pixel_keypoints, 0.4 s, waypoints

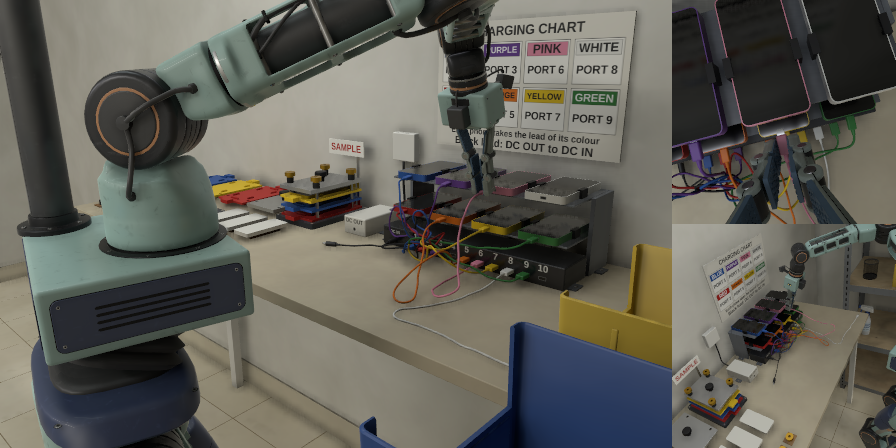R 271 -76 1070, 24 85 46, 69 18 -70, 11. Base. Camera 417, -3 -96 -28

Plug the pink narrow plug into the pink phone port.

R637347502640436498650438505 B500500500
